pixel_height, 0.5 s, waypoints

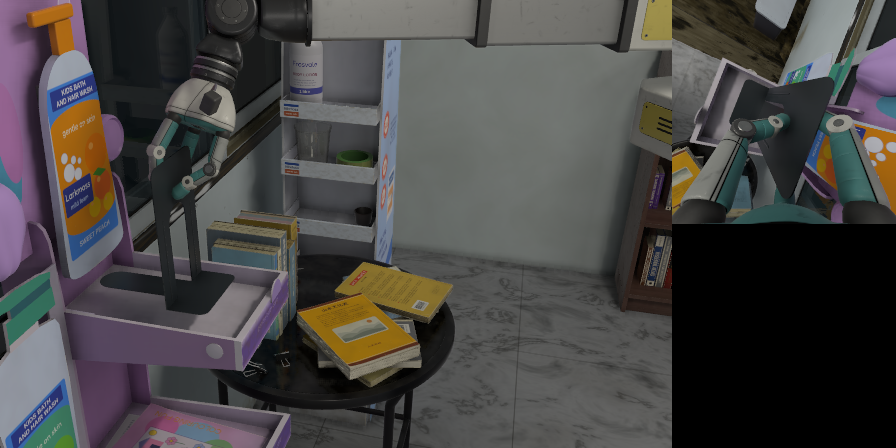R -206 385 889, -28 86 -43, -93 -14 33, 10, tips 0 0 143, 15 12 147, -16 11 147. Camera 915, 1 44 90, 100 -1 0

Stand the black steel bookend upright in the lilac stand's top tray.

R175190531500500500501t500516489i497486495m506486494
